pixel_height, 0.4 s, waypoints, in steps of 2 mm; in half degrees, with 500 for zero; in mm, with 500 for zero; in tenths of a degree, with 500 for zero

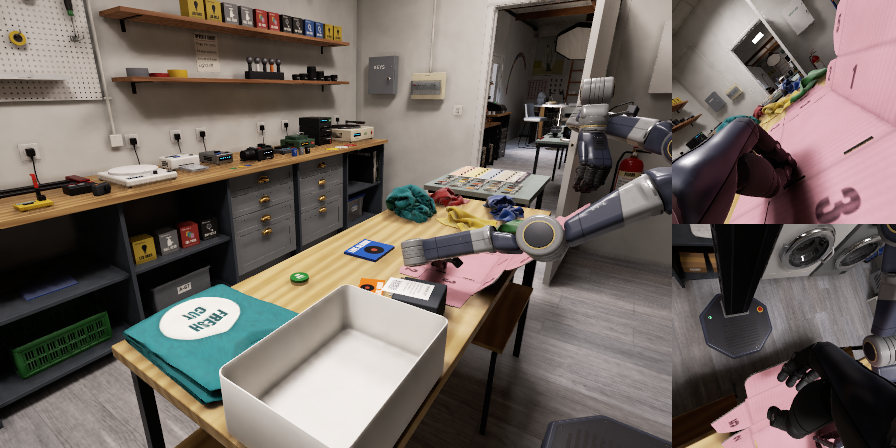R 678 243 1019, -3 89 46, 2 46 -89, 34, tips 15 22 124, 21 71 125, 4 71 125, -13 72 122, -27 74 109. L 327 522 1079, 27 85 44, -47 52 -71, 0, tips 15 -48 121, 23 -52 126, 4 -49 123, -12 -47 122, -28 -49 110. Base. Camera 1336, 0 33 94, 100 1 0

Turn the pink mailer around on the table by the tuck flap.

R587187541509466504499t500500500i500499500m500499500r500500500l500500500 L441270399497500500501t501501501i499507497m500500501r500500500l500500500 B500500500
